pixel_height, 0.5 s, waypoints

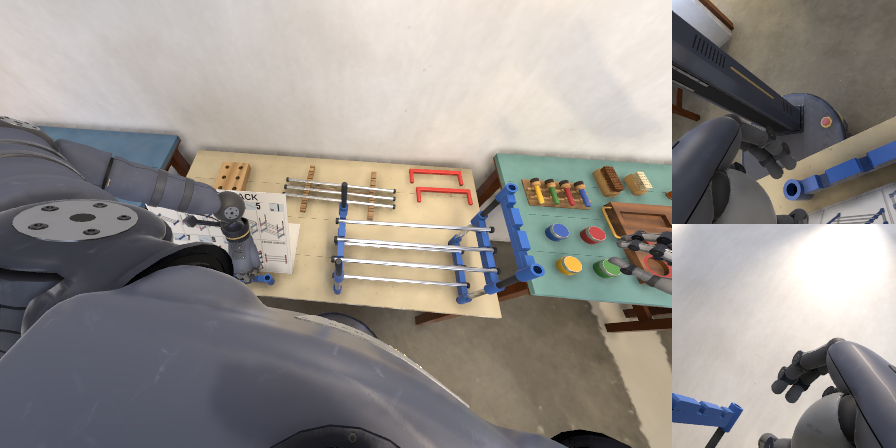R 537 427 157, -52 50 69, -30 -87 40, 36, tips 15 21 124, 24 72 126, 6 72 125, -10 40 66, -21 40 60. L -256 695 218, 1 99 16, -7 -15 99, 36, tips 15 -21 124, 24 -72 125, 6 -72 125, -10 -40 66, -21 -39 60. Base. Head 25 63. Camera 821, 0 89 45, 100 0 0

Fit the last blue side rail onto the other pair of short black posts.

R624252394500500500499t500500500i500500500m499500500r500500500l501500499 L234272063500519502499t500501500m500500500r500500500l500500500 B500500500
